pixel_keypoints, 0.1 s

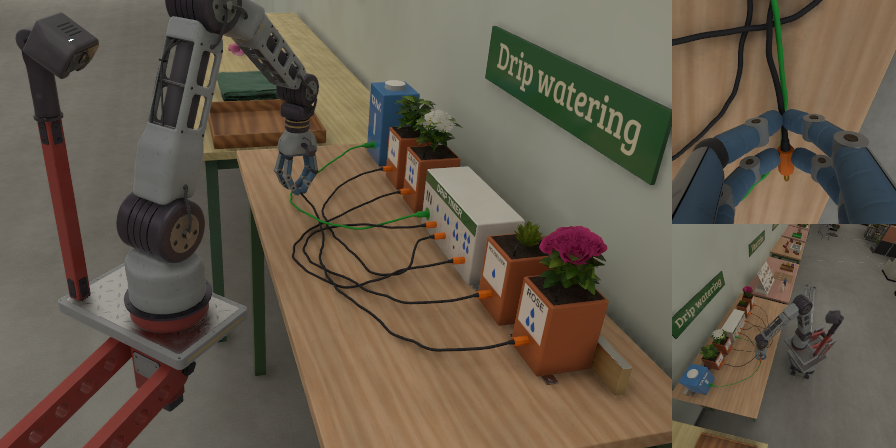R -98 -96 1664, -4 88 47, -88 20 -44, 0, tips 18 -8 148, 18 6 148, -18 13 146, -18 -11 146. Base. Camera 777, 4 -88 -47

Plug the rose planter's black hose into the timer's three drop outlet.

R461374500464440500457442500t500511495i500484493m500489496r500510495 B500500500
